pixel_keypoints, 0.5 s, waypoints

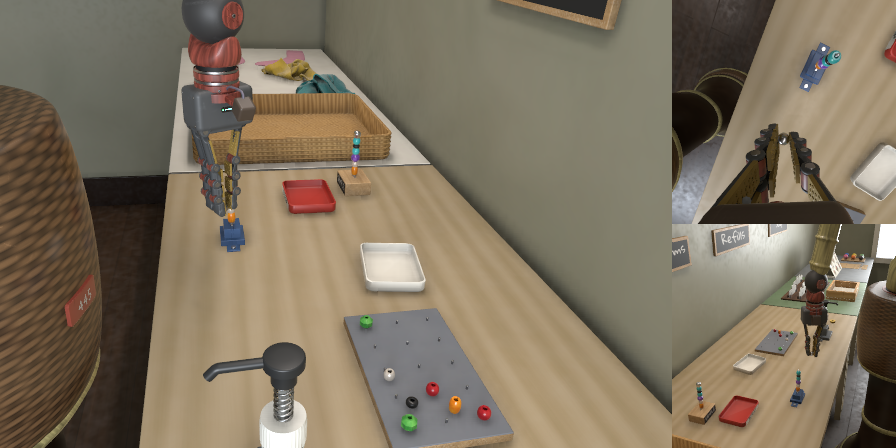R -178 -40 886, -4 88 46, 78 -26 57, 14. Camera 531, 5 -88 -47

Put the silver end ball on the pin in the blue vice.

R389287581388395580397390574
